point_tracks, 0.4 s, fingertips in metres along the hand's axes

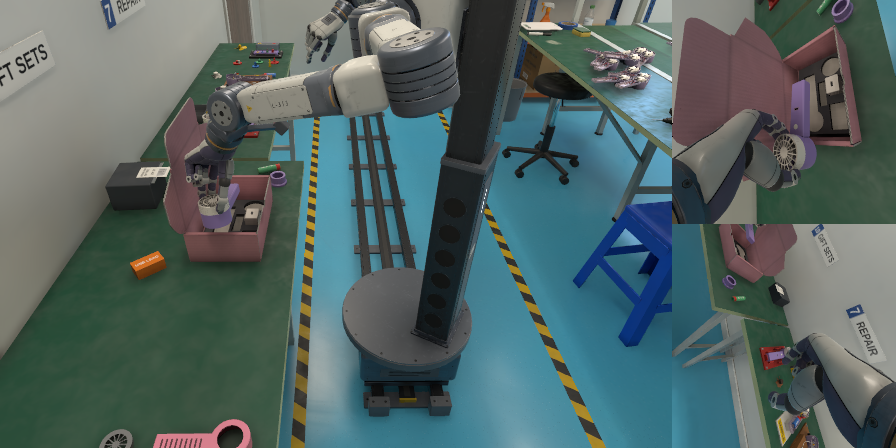R -61 -525 1446, -32 68 66, -69 31 -65, 31, tips 15 15 124, 15 78 126, 6 43 74, -10 40 66, -22 39 59. L -244 -45 908, -14 95 28, 56 31 -77, 53, tips 15 -13 124, 24 -81 125, 6 -80 125, -10 -42 56, -22 -41 51. Camera 671, 0 -80 -60
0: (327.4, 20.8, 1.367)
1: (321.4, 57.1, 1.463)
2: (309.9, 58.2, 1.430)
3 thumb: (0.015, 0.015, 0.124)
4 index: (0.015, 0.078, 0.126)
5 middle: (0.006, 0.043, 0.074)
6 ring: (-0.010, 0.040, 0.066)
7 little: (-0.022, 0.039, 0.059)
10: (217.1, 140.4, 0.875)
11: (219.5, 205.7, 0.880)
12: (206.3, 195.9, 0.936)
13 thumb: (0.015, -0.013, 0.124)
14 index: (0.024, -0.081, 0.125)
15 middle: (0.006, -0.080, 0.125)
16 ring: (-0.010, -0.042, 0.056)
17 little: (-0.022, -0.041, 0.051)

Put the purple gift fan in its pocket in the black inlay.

0: (327.2, 20.8, 1.367)
1: (321.3, 57.1, 1.463)
2: (309.8, 58.2, 1.429)
7 little: (-0.021, 0.039, 0.059)
10: (216.3, 146.0, 0.934)
11: (214.2, 205.5, 0.955)
12: (203.4, 195.3, 0.996)
13 thumb: (0.016, -0.034, 0.121)
14 index: (0.023, -0.071, 0.124)
15 middle: (0.006, -0.070, 0.123)
17 little: (-0.021, -0.040, 0.052)
